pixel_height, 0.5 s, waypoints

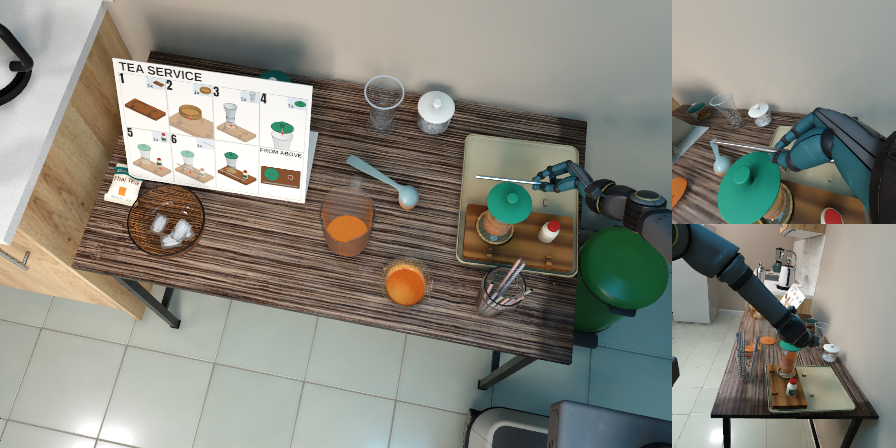R 392 1157 541, -81 59 4, 18 18 97, 0, tips 13 32 105, 13 48 105, 6 37 57. Base. Camera 1363, -1 93 37, 100 1 0

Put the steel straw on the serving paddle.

R535240159511498498501t500505499i501495498m500500499
